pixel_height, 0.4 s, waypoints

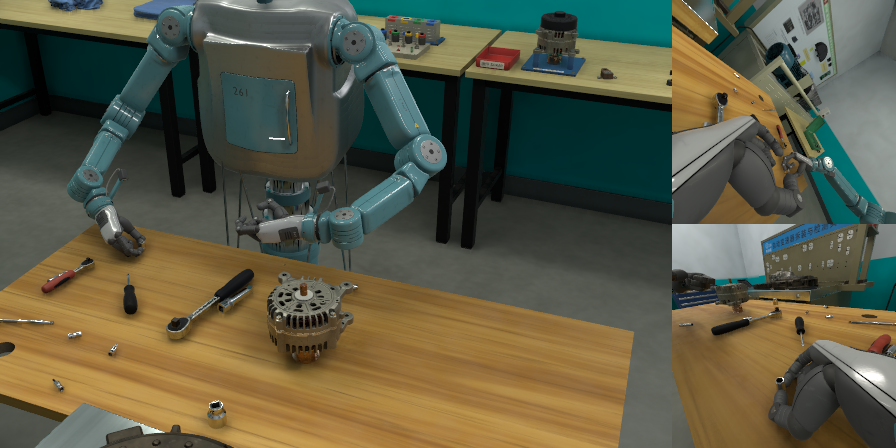R -465 958 1605, 71 71 0, 0 0 -100, 2, tips 18 34 106, 19 56 108, 6 45 63. L -195 794 1495, -66 -7 75, 74 -25 63, 19, tips 17 -23 107, 17 -70 108, 6 -44 74. Base. Camera 958, -1 48 87, 100 1 0

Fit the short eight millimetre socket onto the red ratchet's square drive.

R143251000500500500503t500498500i500502500m500500500 L248210165500500500501t500500500i500500500m500500500 B500500500
